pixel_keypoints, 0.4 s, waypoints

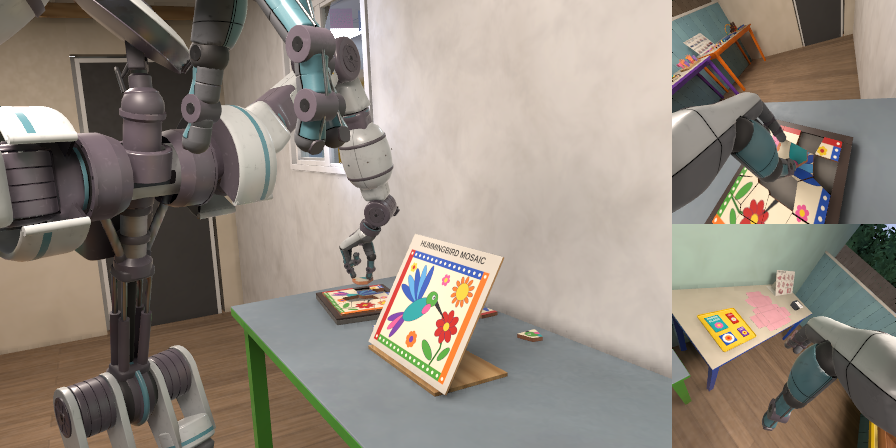R -61 -70 410, 7 98 16, 75 6 -66, 119, tips 21 -14 152, 30 130 154, 6 130 155. L 78 158 1784, 16 95 28, 85 1 -53, 22, tips 21 -29 153, 23 -86 155, 9 -56 78. Base. Camera 538, -6 -99 -16

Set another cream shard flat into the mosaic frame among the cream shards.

R401117500362362500486345500t500500500i500500500m500500500 L512528481520581485513580478t502481495i503519495m500500500 B500500500
